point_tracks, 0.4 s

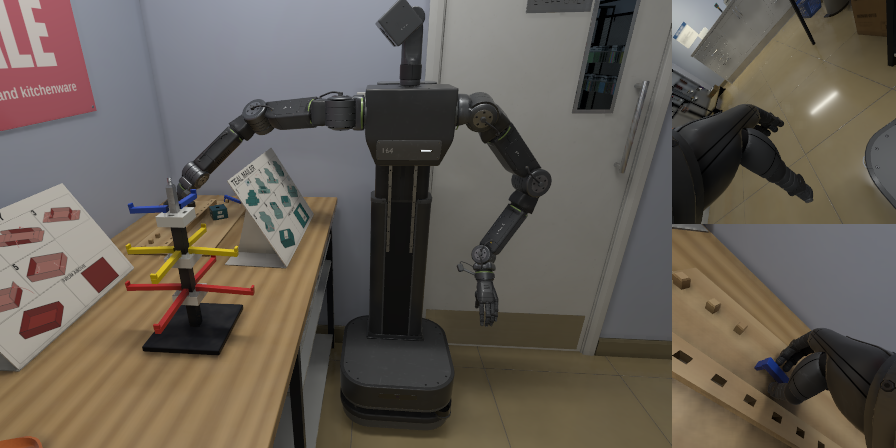R -574 -7 1443, 1 92 40, -99 -3 11, 24, tips 13 21 104, 19 57 106, 5 57 106, -8 34 55, -18 33 50. L 494 309 1377, 2 92 39, 9 -39 91, 81, tips 13 10 103, 18 -89 104, 3 -90 105, -11 -90 102, -24 -88 86. Base. Camera 1386, -2 -92 -39
0: (169.0, 189.1, 1.395)
1: (180.8, 221.1, 1.440)
2: (169.2, 220.8, 1.445)
3: (0.013, 0.021, 0.104)
4: (0.019, 0.057, 0.106)
5: (0.005, 0.057, 0.106)
6: (-0.008, 0.034, 0.055)
7: (-0.018, 0.033, 0.050)
10: (483.8, 283.2, 1.330)
11: (475.9, 304.8, 1.423)
12: (482.8, 322.5, 1.331)
13: (0.013, 0.010, 0.103)
14: (0.018, -0.089, 0.104)
15: (0.003, -0.090, 0.105)
16: (-0.011, -0.090, 0.102)
17: (-0.024, -0.088, 0.086)
base: (0.000, 0.000, 0.000)

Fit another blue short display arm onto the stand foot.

0: (169.1, 189.1, 1.395)
1: (178.7, 221.0, 1.441)
2: (171.3, 220.8, 1.444)
3: (0.013, 0.030, 0.104)
4: (0.017, 0.049, 0.106)
5: (0.004, 0.048, 0.105)
6: (-0.008, 0.034, 0.056)
